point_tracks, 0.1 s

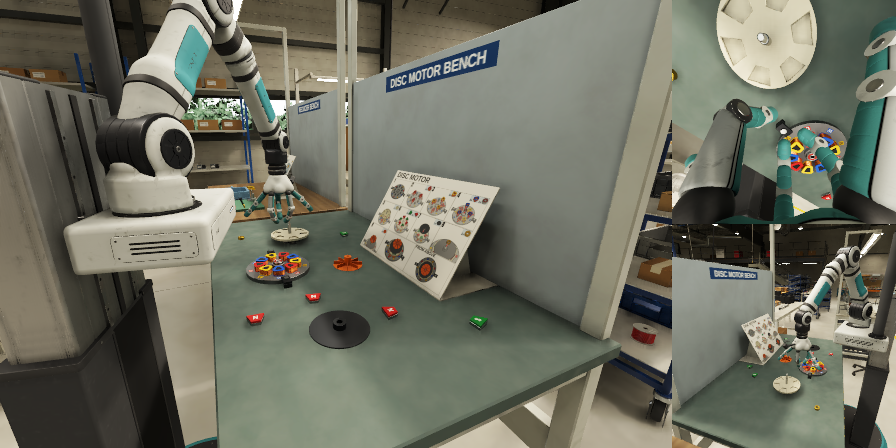R -191 -22 1042, 2 96 27, 27 26 -93, 36, tips 0 -26 146, 112 -36 129, 15 21 146, -15 21 147, -112 -36 130. Base. Camera 389, -1 -96 -28
0: (277.1, 182.0, 1.009)
1: (278.9, 214.8, 1.067)
2: (280.5, 218.7, 1.016)
3: (0.000, -0.026, 0.146)
4: (0.112, -0.036, 0.129)
5: (0.015, 0.021, 0.146)
6: (-0.015, 0.021, 0.147)
7: (-0.112, -0.036, 0.130)
base: (0.000, 0.000, 0.000)

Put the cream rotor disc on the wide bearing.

0: (280.9, 179.1, 1.067)
1: (281.9, 210.2, 1.126)
2: (284.1, 213.8, 1.075)
3: (0.000, -0.025, 0.146)
4: (0.112, -0.036, 0.130)
6: (-0.015, 0.020, 0.146)
7: (-0.113, -0.037, 0.129)
